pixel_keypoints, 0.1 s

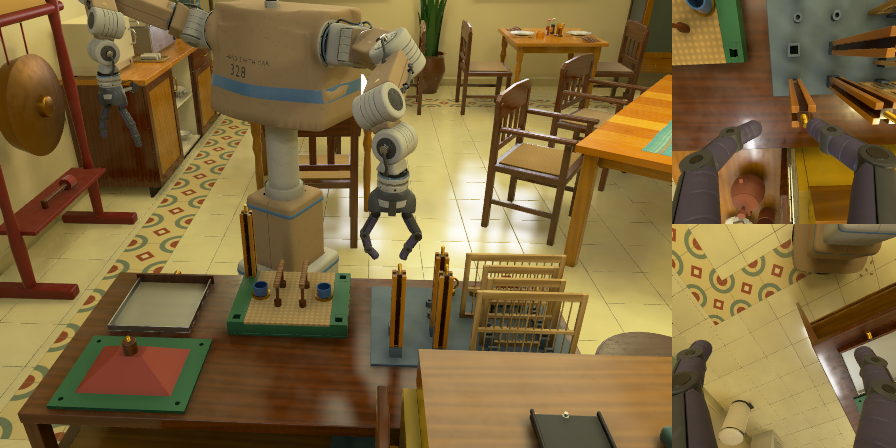R -605 -243 1597, 1 88 47, 84 25 -48, 126, tips 0 -74 146, 0 74 147. L 108 58 1150, 0 88 48, 100 3 -6, 40, tips 0 29 146, 0 -28 147. Base. Camera 854, -1 -88 -47

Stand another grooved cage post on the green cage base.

R277307500269363500302377500i500500500 L566471495580551494546550495t500500500i500500500
